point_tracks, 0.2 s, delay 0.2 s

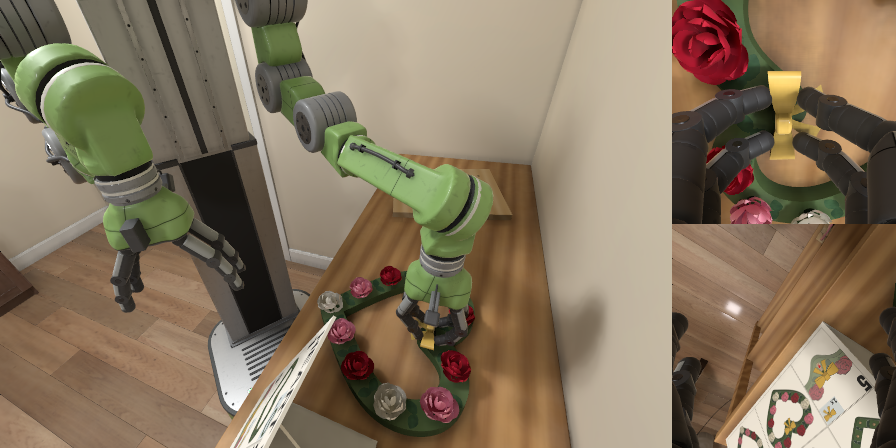R -216 85 440, 10 81 58, 98 -18 9, 126, tips 18 -74 147, 18 74 147, -18 74 147, -18 -74 147. L 162 177 527, 8 81 58, -92 -16 36, 16, tips 18 16 145, 18 -16 146, -18 -15 146, -18 15 145. Base. Camera 512, -8 -81 -58
0: (146.6, 212.8, 0.371)
1: (131.1, 292.8, 0.433)
2: (235.8, 272.2, 0.447)
3: (0.018, -0.074, 0.147)
4: (0.018, 0.074, 0.147)
5: (-0.018, 0.074, 0.147)
6: (-0.018, -0.074, 0.147)
10: (437.5, 276.8, 0.456)
11: (418.9, 323.3, 0.533)
12: (440.4, 329.3, 0.520)
13: (0.018, 0.016, 0.145)
14: (0.018, -0.016, 0.146)
15: (-0.018, -0.015, 0.146)
16: (-0.018, 0.015, 0.145)
base: (0.000, 0.000, 0.000)

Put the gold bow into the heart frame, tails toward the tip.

0: (146.5, 213.0, 0.371)
1: (131.1, 292.9, 0.433)
2: (235.8, 272.3, 0.447)
10: (437.3, 276.8, 0.457)
11: (414.5, 322.1, 0.536)
12: (444.7, 330.4, 0.518)
13: (0.018, 0.023, 0.146)
14: (0.018, -0.024, 0.147)
15: (-0.018, -0.024, 0.147)
16: (-0.018, 0.023, 0.146)
